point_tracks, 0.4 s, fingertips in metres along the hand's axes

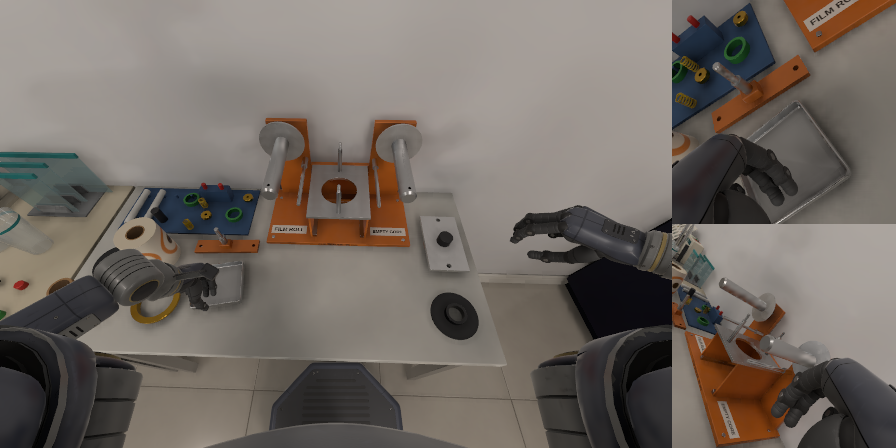R 361 40 475, -35 26 90, -66 -75 -4, 30, tips 14 25 124, 23 70 125, 6 69 126, -10 40 66, -22 39 60. L -313 181 610, 5 80 59, 14 58 -80, 26, tips 15 -26 124, 24 -67 126, 6 -67 125, -10 -40 66, -21 -39 60. Base. Head 0 54. Camera 671, 0 -58 -81
0: (611.6, 228.8, 0.368)
1: (534.9, 254.2, 0.476)
2: (518.2, 234.4, 0.474)
3 thumb: (0.014, 0.025, 0.124)
4 index: (0.023, 0.070, 0.125)
5 middle: (0.006, 0.069, 0.126)
6 ring: (-0.010, 0.040, 0.066)
7 little: (-0.022, 0.039, 0.060)
10: (186.1, 262.5, 0.539)
11: (203.2, 305.8, 0.592)
12: (208.3, 290.1, 0.628)
13 thumb: (0.015, -0.026, 0.124)
14 index: (0.024, -0.067, 0.126)
15 middle: (0.006, -0.067, 0.125)
16 ring: (-0.010, -0.040, 0.066)
17 little: (-0.021, -0.039, 0.060)
base: (0.000, 0.000, 0.000)
head: (0.000, 0.949)

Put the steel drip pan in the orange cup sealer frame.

0: (611.9, 228.9, 0.367)
1: (535.0, 254.2, 0.476)
2: (518.3, 234.6, 0.474)
4 index: (0.024, 0.070, 0.125)
5 middle: (0.006, 0.070, 0.125)
7 little: (-0.021, 0.039, 0.060)
10: (188.1, 264.4, 0.546)
11: (204.8, 306.9, 0.599)
12: (209.8, 291.4, 0.636)
13 thumb: (0.015, -0.027, 0.124)
16 ring: (-0.010, -0.040, 0.067)
17 little: (-0.021, -0.039, 0.059)
